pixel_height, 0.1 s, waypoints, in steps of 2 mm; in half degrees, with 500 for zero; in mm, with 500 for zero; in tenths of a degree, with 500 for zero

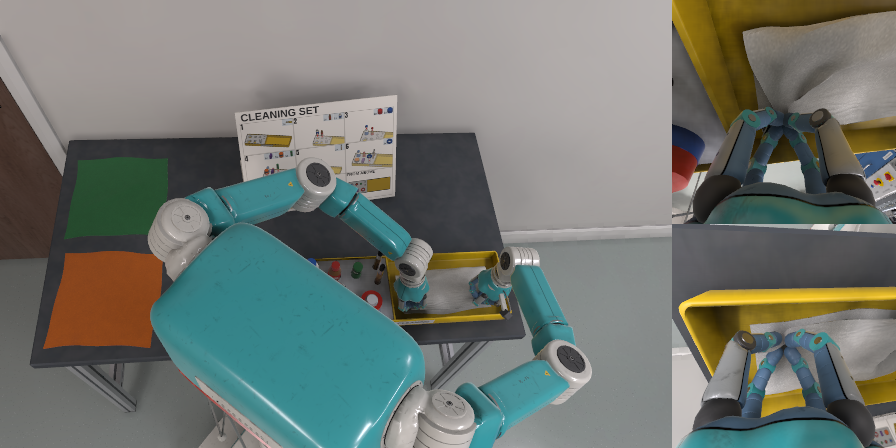R 477 1339 541, -14 99 -2, -76 -10 64, 9, tips 0 -13 122, 11 0 121, 0 10 121, -11 0 121. L 295 1340 520, 14 98 -13, 63 1 77, 0, tips 0 6 119, 7 0 120, 0 -7 120, -5 0 119. Base. Camera 2167, 7 87 48, 100 -8 0

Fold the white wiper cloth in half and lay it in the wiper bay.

R478296414500500500511t500496501i507500502m500507502r494500502 L409302414501500499514t500510504i508500503m500491503r489500504 B500500500
